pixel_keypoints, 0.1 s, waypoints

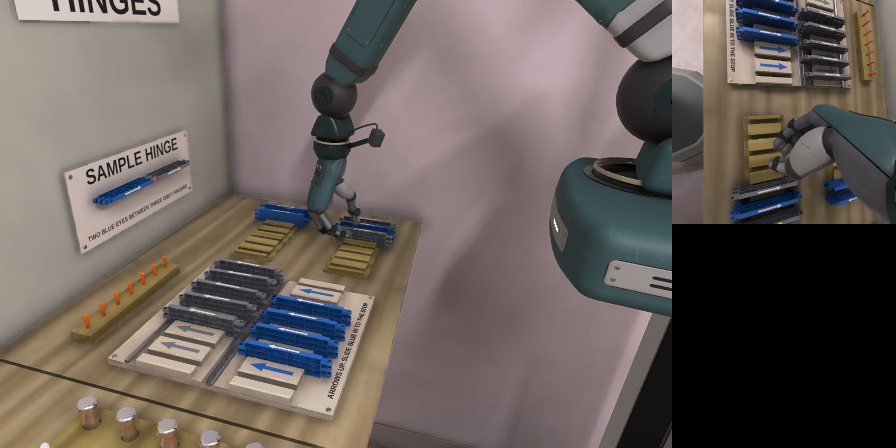R 24 1 828, 49 62 61, -72 68 -13, 13, tips 15 33 124, 24 61 125, 7 61 126. Base. Camera 414, 4 -91 -41

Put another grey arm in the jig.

R488432509521482523508504517t500500500i500499500m500500500 B500500500
